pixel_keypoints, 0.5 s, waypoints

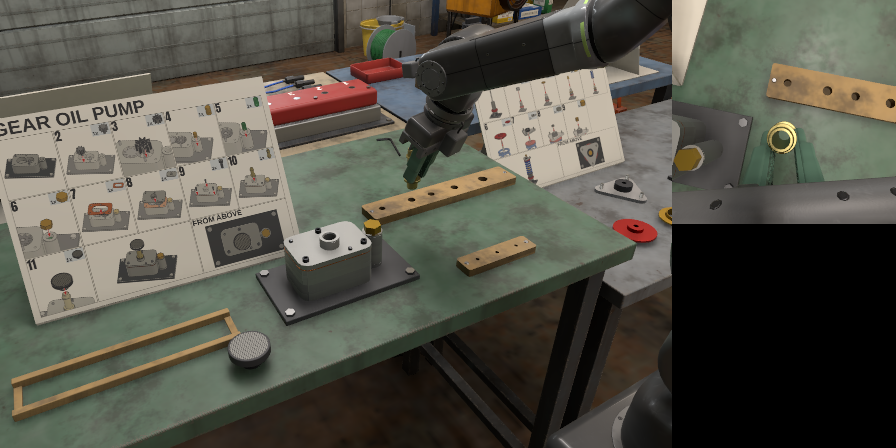R 133 -87 936, -23 63 74, 73 -39 56, 17. Camera 1401, -3 -84 -54

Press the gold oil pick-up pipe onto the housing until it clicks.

R547359384513458387523446388
